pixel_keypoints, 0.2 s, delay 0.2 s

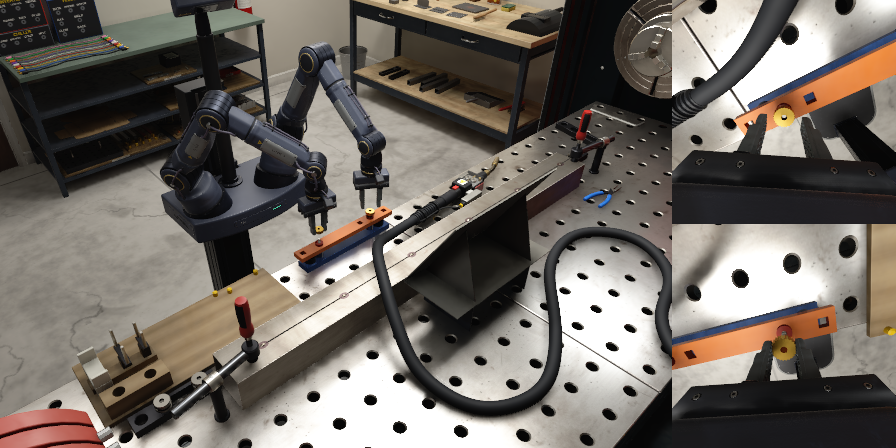R -54 15 1695, 3 81 59, -86 32 -40, 28. L 115 -67 1808, 2 81 58, -99 10 -11, 43. Base. Camera 1988, -2 -81 -59

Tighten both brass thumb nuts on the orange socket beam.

R480467509484513506478516512 L533433510524480510541477511 B500500500
